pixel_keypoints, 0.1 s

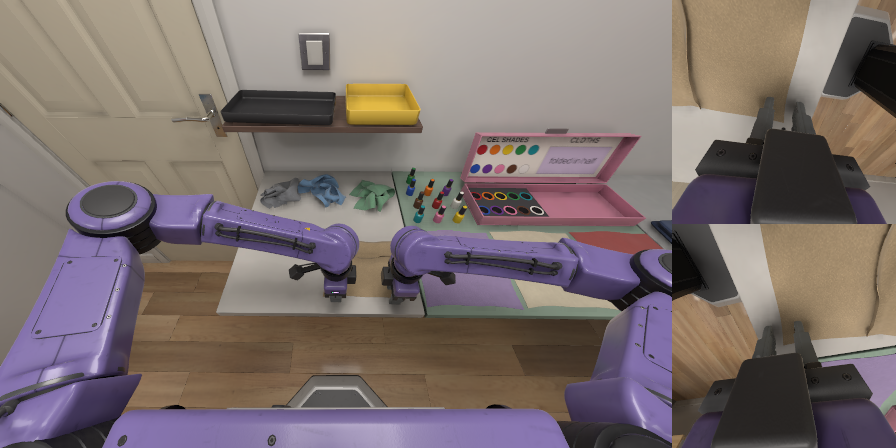R 152 181 585, 0 64 77, 3 -77 64, 29. L 0 177 590, 0 64 77, -3 77 -64, 29. Base. Head 0 50. Camera 588, 0 -64 -77

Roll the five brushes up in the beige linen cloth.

R566571516557618512554591512 L499569514 B500500500
